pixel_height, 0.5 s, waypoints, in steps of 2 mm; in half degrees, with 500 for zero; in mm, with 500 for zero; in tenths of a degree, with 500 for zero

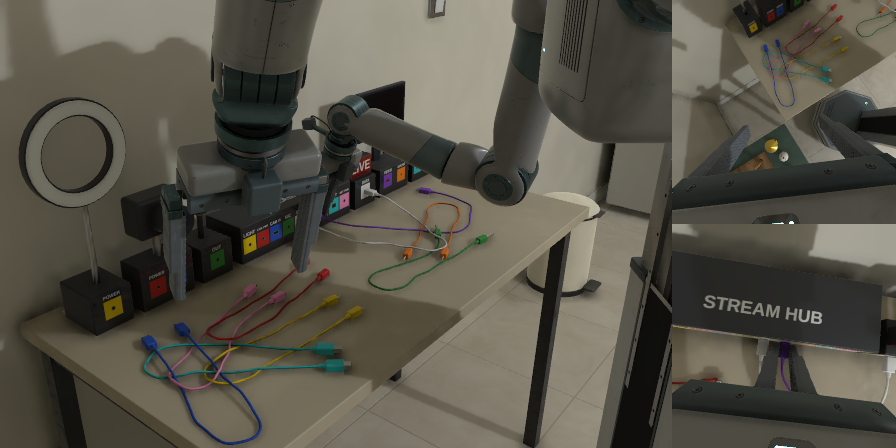R -42 615 1425, -26 94 22, 64 0 77, 18. L -105 353 660, -15 94 31, 90 0 44, 128. Base. Camera 1425, 0 41 91, 100 0 0

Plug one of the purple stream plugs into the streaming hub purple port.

R314212405500500500482 L240270536 B500500500
